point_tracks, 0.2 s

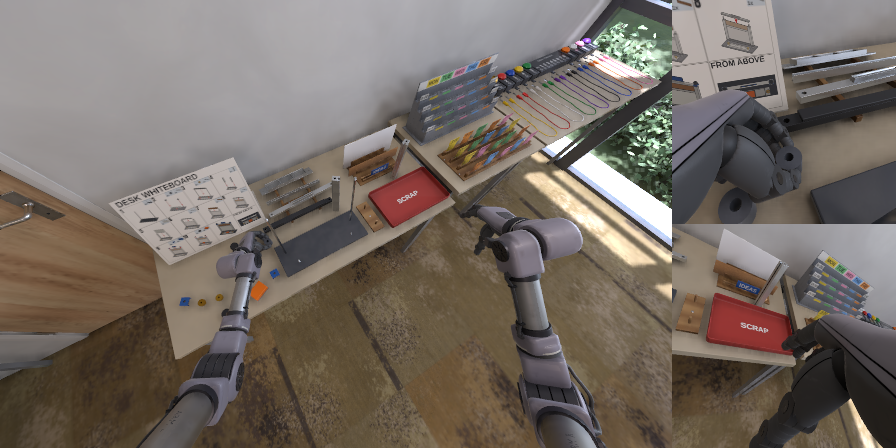R 400 25 659, 0 45 89, 0 -89 45, 96, tips 15 -12 123, 26 105 124, 5 106 125, -16 106 122, -40 102 103. L -289 76 936, 47 15 87, 50 77 -40, 22, tips 15 -29 124, 22 -67 125, 5 -65 125, -11 -40 64, -27 -38 57. Base. Head 0 63. Camera 891, 0 -45 -89
0: (497.2, 211.0, 0.552)
1: (476.6, 250.1, 0.632)
2: (465.7, 214.2, 0.685)
3: (0.015, -0.012, 0.123)
4: (0.026, 0.105, 0.124)
5: (0.005, 0.106, 0.125)
6: (-0.016, 0.106, 0.122)
7: (-0.040, 0.102, 0.103)
10: (241.9, 238.6, 0.832)
11: (267.7, 245.2, 0.928)
12: (263.9, 237.1, 0.944)
13: (0.015, -0.029, 0.124)
14: (0.022, -0.067, 0.125)
15: (0.005, -0.065, 0.125)
16: (-0.011, -0.040, 0.064)
17: (-0.027, -0.038, 0.057)
base: (0.000, 0.000, 0.000)
head: (0.000, 1.100)

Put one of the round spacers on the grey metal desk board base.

10: (241.4, 238.1, 0.827)
11: (266.7, 243.3, 0.926)
12: (264.3, 238.0, 0.937)
13: (0.017, -0.051, 0.116)
14: (0.021, -0.054, 0.121)
15: (0.005, -0.053, 0.120)
16: (-0.011, -0.040, 0.061)
17: (-0.027, -0.038, 0.055)
